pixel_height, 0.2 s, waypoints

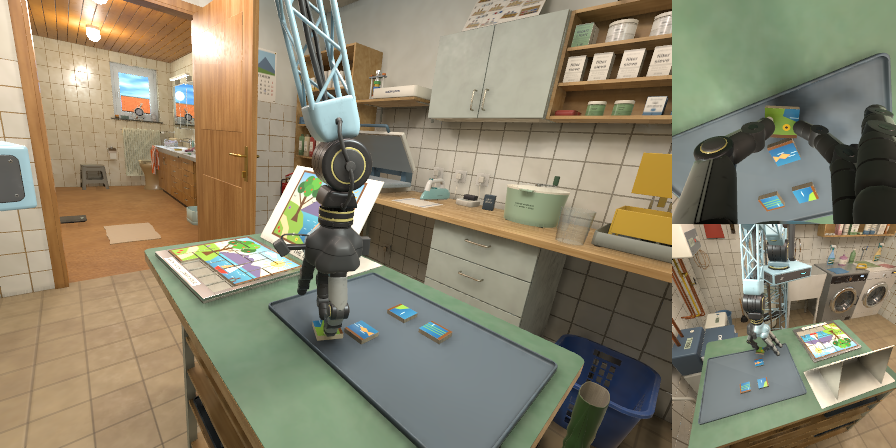R 10 310 506, 0 100 0, -26 0 97, 24, tips 0 -24 176, 30 108 170, 0 22 178, -30 104 173. Base. Camera 363, 2 26 97, 100 -8 0

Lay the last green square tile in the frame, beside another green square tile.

R301293072500545501485t500507498i500500500m500488496r500497502 B500500500
